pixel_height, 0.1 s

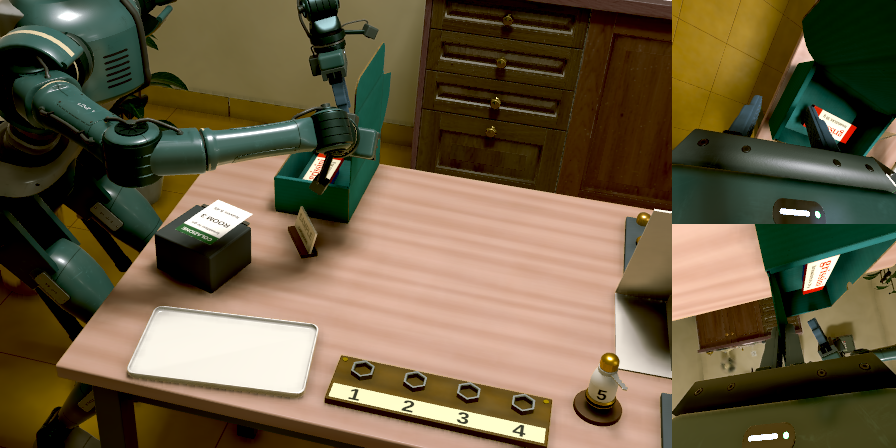R 65 829 1464, 21 57 79, -97 0 26, 6. L 51 868 1692, 27 94 -19, -4 -19 -98, 60. Base. Camera 977, 2 56 83, 100 -4 0

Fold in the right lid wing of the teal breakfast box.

R353146149500500500494 L348098116481477518500 B500500500
